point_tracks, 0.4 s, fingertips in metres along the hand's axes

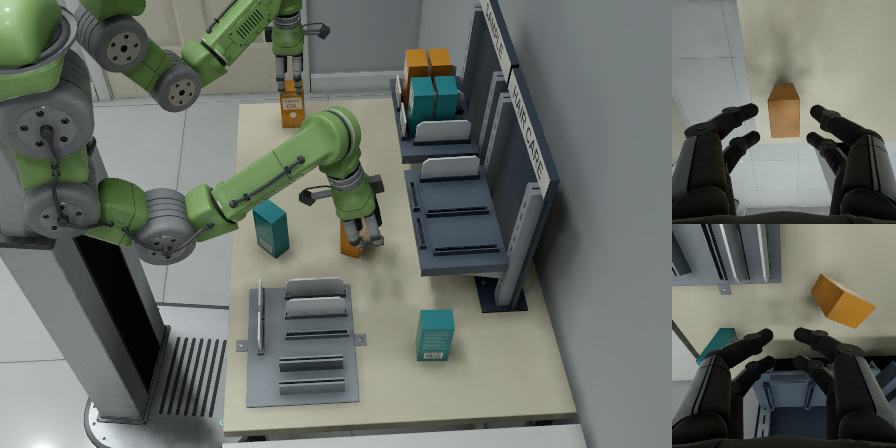R 59 13 1264, 27 59 76, -5 -78 63, 22, tips 18 -19 147, 18 19 146, -18 19 146, -18 -19 146. L -102 -333 1591, 1 63 77, 0 77 -63, 57, tips 18 37 147, 18 -37 146, -18 -37 146, -18 36 147. Base. Camera 1158, -1 -63 -78
0: (350.6, 188.5, 1.173)
1: (368.4, 239.4, 1.251)
2: (366.4, 221.1, 1.277)
3 thumb: (0.018, -0.019, 0.147)
4 index: (0.018, 0.019, 0.146)
5 middle: (-0.018, 0.019, 0.146)
6 ring: (-0.018, -0.019, 0.146)
10: (286.8, 32.7, 1.498)
11: (289.5, 88.2, 1.567)
12: (290.8, 66.4, 1.616)
13 thumb: (0.018, 0.037, 0.147)
14 index: (0.018, -0.037, 0.146)
15 middle: (-0.018, -0.037, 0.146)
16 ring: (-0.018, 0.036, 0.147)
base: (0.000, 0.000, 0.000)

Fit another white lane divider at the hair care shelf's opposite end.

0: (310.4, 234.9, 1.177)
1: (330.1, 283.3, 1.254)
2: (329.0, 264.1, 1.281)
3 thumb: (0.018, -0.020, 0.146)
4 index: (0.018, 0.019, 0.147)
6 ring: (-0.018, -0.019, 0.147)
10: (286.8, 32.7, 1.498)
11: (289.4, 88.2, 1.567)
12: (290.7, 66.3, 1.616)
14 index: (0.018, -0.036, 0.147)
15 middle: (-0.018, -0.037, 0.147)
16 ring: (-0.018, 0.037, 0.147)
